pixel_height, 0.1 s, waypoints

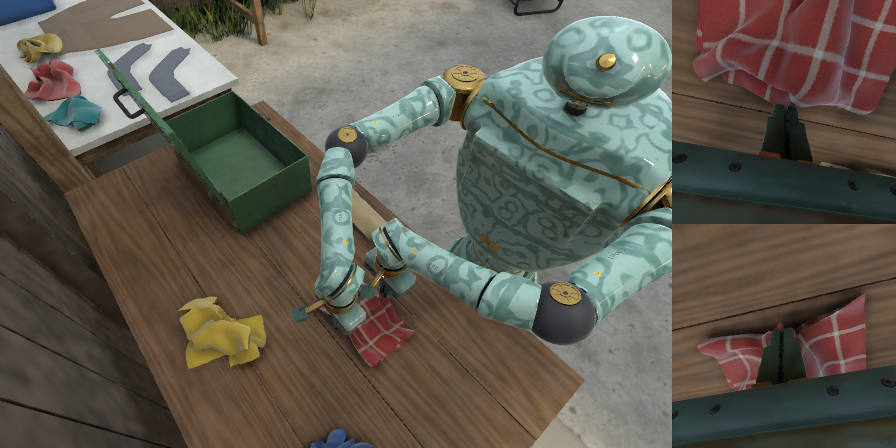R -8 810 319, 0 100 1, -62 -1 78, 2. L 101 812 396, 1 100 -1, -63 1 78, 2. Base. Camera 863, -2 81 59, 100 2 0

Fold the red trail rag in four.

R339321057499500500498 L385289055500500501498 B500501500
